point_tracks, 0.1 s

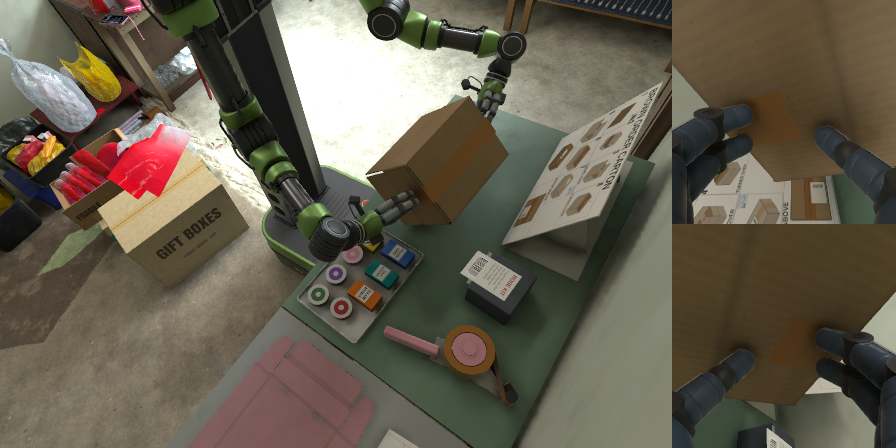R 178 -49 998, 87 -47 17, 1 -32 -95, 43, tips 0 -30 145, 12 30 147, -12 30 146. L 379 -259 1090, -38 83 -41, -10 40 91, 43, tips 0 30 145, 12 -30 146, -12 -29 146. Base. Camera 1007, -16 -53 -84
0: (366.2, 226.3, 0.978)
1: (406.3, 207.5, 1.028)
2: (411.0, 198.0, 0.968)
3: (0.000, -0.030, 0.145)
4: (0.012, 0.030, 0.147)
5: (-0.012, 0.030, 0.146)
10: (489.2, 92.8, 1.139)
11: (474.0, 132.0, 1.118)
12: (483.9, 117.1, 1.061)
13: (0.000, 0.030, 0.145)
14: (0.012, -0.030, 0.146)
15: (-0.012, -0.029, 0.146)
base: (0.000, 0.000, 0.000)

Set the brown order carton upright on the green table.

0: (367.3, 223.7, 0.983)
1: (406.8, 207.4, 1.038)
2: (415.2, 201.6, 0.976)
3: (0.000, -0.031, 0.146)
10: (485.0, 94.7, 1.142)
11: (470.7, 135.2, 1.127)
12: (484.9, 122.6, 1.067)
13: (0.000, 0.032, 0.146)
14: (0.012, -0.030, 0.147)
15: (-0.012, -0.030, 0.146)
